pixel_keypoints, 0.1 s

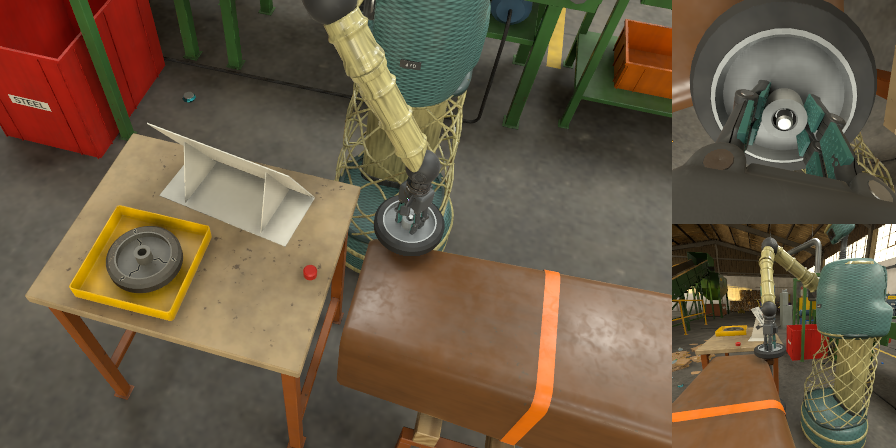R 210 -12 1669, -4 57 82, -69 -61 40, 42. Base. Camera 1400, 3 -58 -82

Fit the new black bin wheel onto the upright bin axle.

R578456504579503505566486503 B500500500
